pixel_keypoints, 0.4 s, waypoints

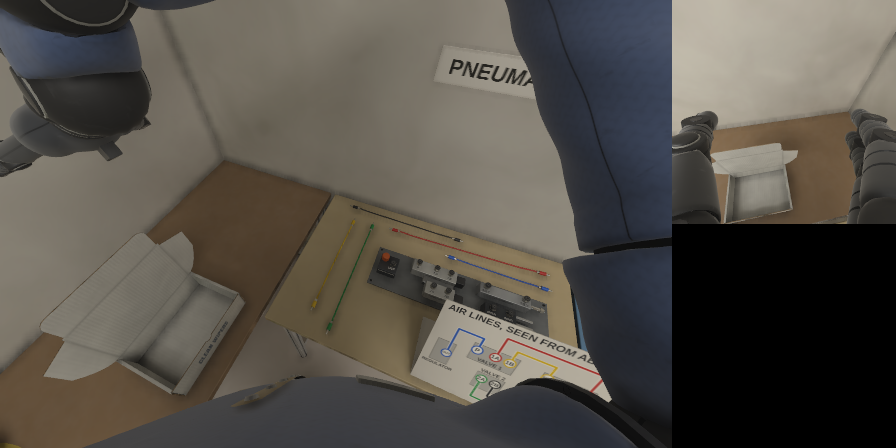R -387 -129 385, -73 -7 68, 56 -62 54, 152, tips 0 -92 177, 15 90 178, -15 90 178. Base. Camera 923, 0 -60 -80

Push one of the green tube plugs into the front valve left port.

R283359592219415612324350566t500512500i500488500m500488500 B500500500
